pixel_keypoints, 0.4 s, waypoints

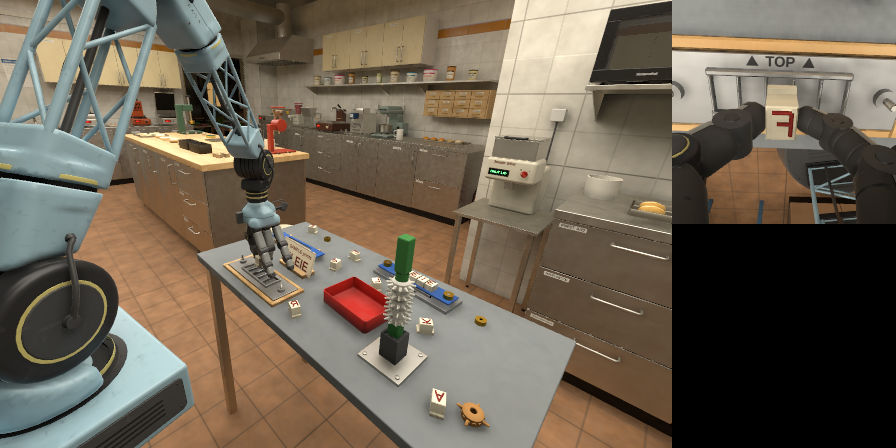R -226 95 917, -2 93 37, 68 29 -67, 19, tips 0 -24 176, 30 107 171, 0 18 178, -30 103 173. Camera 1313, 2 -93 -37

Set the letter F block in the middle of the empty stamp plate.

R421494504422547497426552508t500510497i500500500m500485495r500506496
